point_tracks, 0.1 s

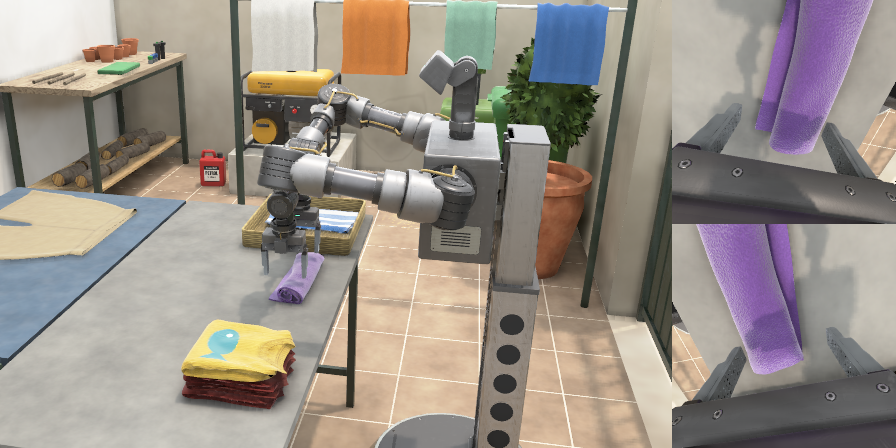R -109 68 2125, -2 95 32, -98 -7 16, 96. L -140 131 1975, 0 91 41, 98 7 -16, 96. Base. Camera 923, 1 -93 -37
0: (298.1, 207.5, 2.087)
1: (317.2, 247.7, 2.116)
2: (279.1, 244.6, 2.135)
10: (282.8, 231.0, 1.925)
11: (304.8, 272.3, 1.966)
12: (263.9, 268.8, 1.984)
base: (0.000, 0.000, 0.000)

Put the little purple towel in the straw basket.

0: (298.7, 207.7, 2.085)
1: (317.4, 248.1, 2.115)
2: (279.2, 244.7, 2.133)
10: (283.5, 231.4, 1.925)
11: (305.1, 272.8, 1.966)
12: (264.1, 269.1, 1.983)
